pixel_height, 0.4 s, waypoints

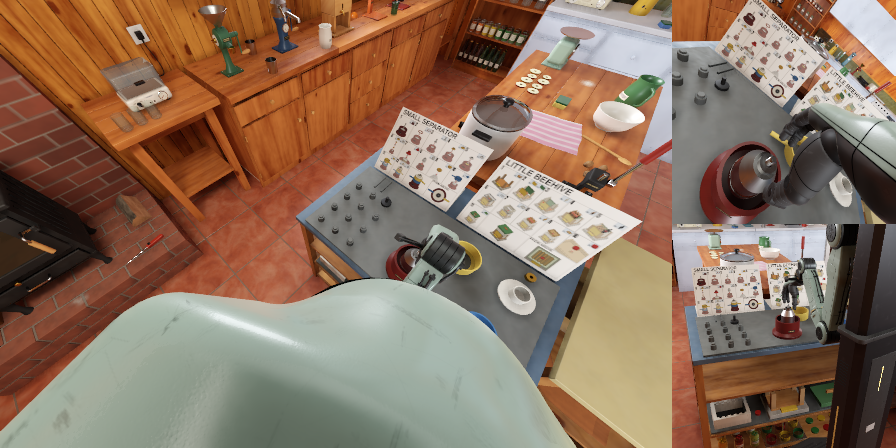R 296 673 307, 1 100 0, 63 -1 78, 78, tips 20 7 149, 31 103 150, 8 104 150, -13 50 69. Base. Camera 852, 0 85 52, 100 0 0

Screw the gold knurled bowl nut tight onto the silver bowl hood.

R474251204500534501503t500499500i499502500m500502500r500498510 B500500500
